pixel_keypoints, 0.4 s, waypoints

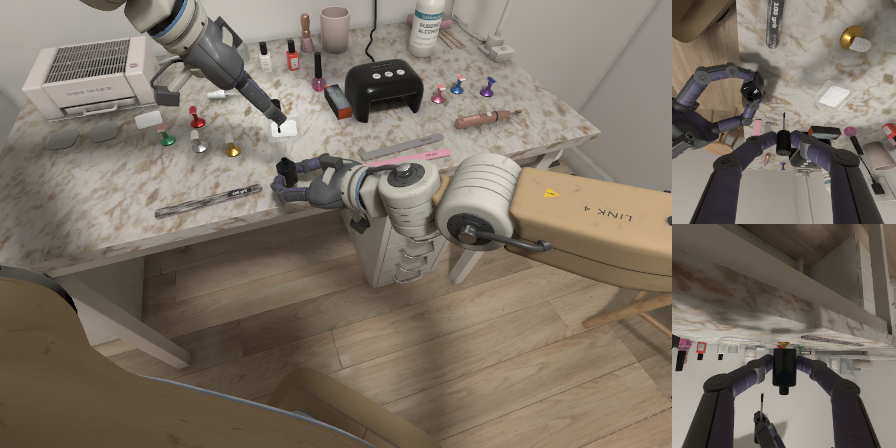R -76 -81 513, -69 -22 69, -64 62 -44, 19, tips 0 -17 145, 0 19 146. L -93 -170 468, 45 26 86, -53 -69 49, 12, tips 0 14 146, 0 -14 147. Camera 411, 0 -58 -81

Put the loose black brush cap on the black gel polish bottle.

R505442508459421500448433513t500524488i500464480 L375279445439358449444369460t500493497i500510496
